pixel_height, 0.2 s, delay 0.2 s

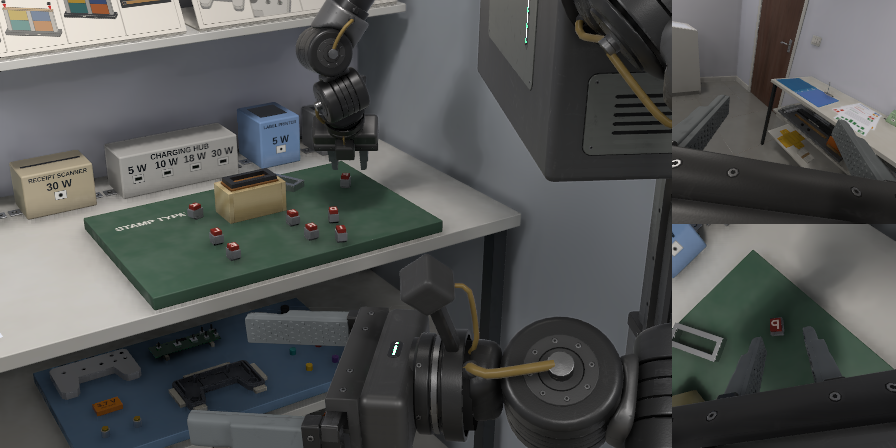R 14 641 1683, 6 79 61, 100 -2 -8, 41. L -70 362 558, -97 7 21, 21 -1 98, 110. Camera 727, -1 41 91, 100 2 0

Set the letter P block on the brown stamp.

R351159075505515501500 L237374365
